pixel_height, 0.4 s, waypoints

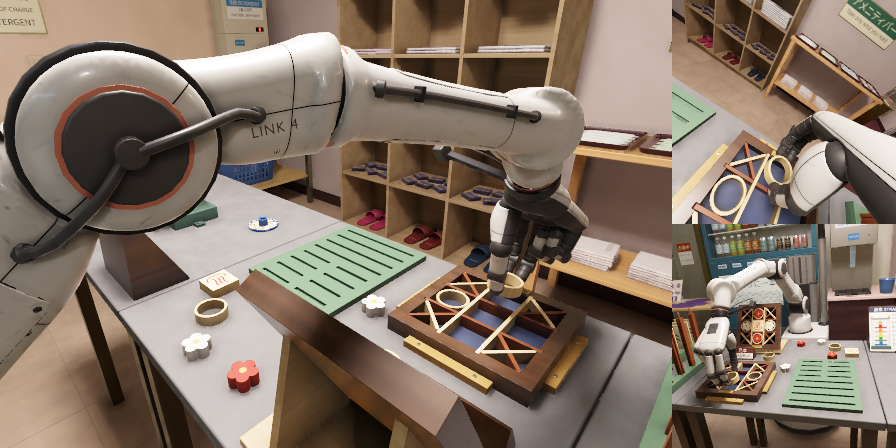R 276 347 565, -9 100 0, 71 6 70, 47, tips 21 33 176, 34 101 178, 9 101 178, -14 61 79, -31 60 72. Base. Camera 416, -1 40 92, 100 2 0

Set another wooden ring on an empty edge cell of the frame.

R505278063500500499485t501509498i499496499m500496499r500500500l501499501 B500500500
